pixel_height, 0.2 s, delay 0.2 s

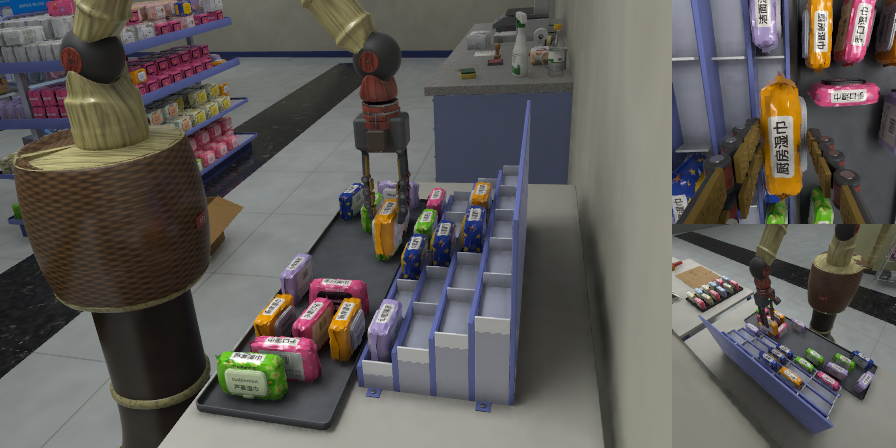R 54 440 1054, 0 100 1, -96 0 29, 44. Base. Camera 678, -4 40 92, 100 10 0

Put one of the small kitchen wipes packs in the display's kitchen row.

R398244171500502500497 B500500500
